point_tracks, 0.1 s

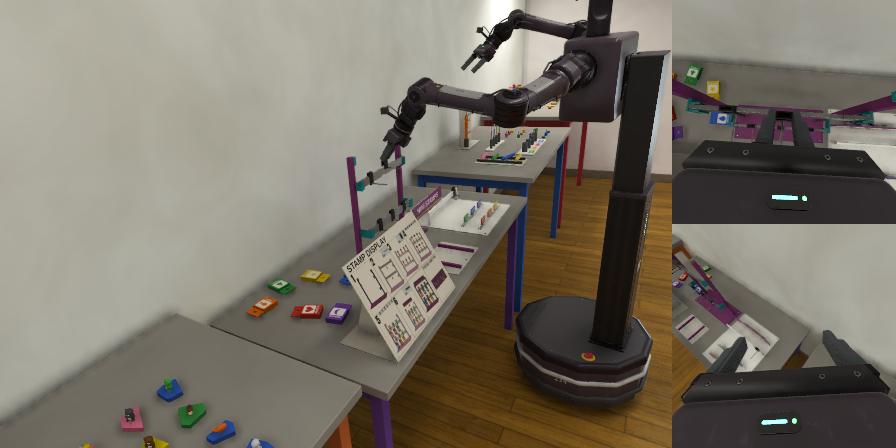R 619 -723 2077, -66 71 23, -13 -41 90, 110. L 182 -248 1635, -38 67 64, 57 -38 73, 23. Base. Camera 800, -11 -91 -39
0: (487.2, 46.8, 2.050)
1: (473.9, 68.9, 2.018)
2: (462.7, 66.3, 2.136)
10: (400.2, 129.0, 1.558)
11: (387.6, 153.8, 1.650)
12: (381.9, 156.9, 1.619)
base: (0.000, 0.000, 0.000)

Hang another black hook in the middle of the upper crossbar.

0: (487.1, 47.0, 2.051)
1: (473.8, 69.0, 2.019)
2: (462.6, 66.4, 2.137)
10: (398.1, 129.7, 1.562)
11: (384.1, 155.3, 1.646)
12: (381.5, 156.8, 1.631)
